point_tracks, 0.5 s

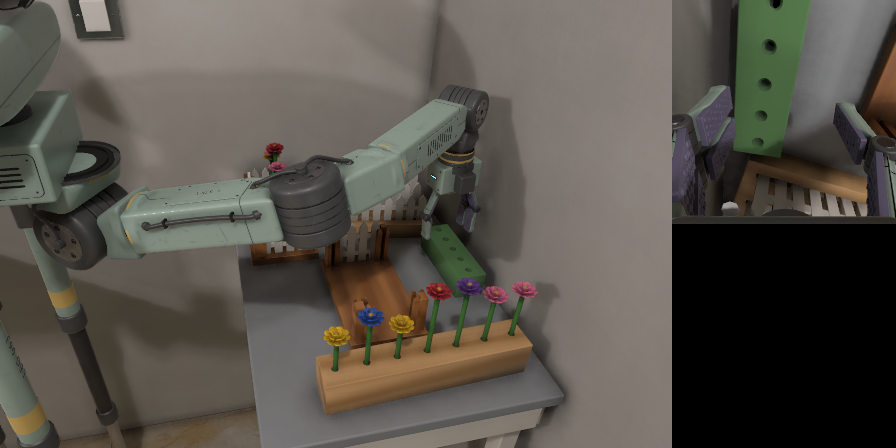R 218 4 1008, 1 83 56, -92 23 -32, 78. Camera 662, 3 -83 -55
0: (452.5, 171.5, 0.941)
1: (465.9, 219.4, 1.024)
2: (423.7, 230.9, 0.993)

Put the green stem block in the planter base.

0: (460.5, 181.9, 0.953)
1: (475.6, 230.3, 1.030)
2: (430.4, 238.1, 1.011)
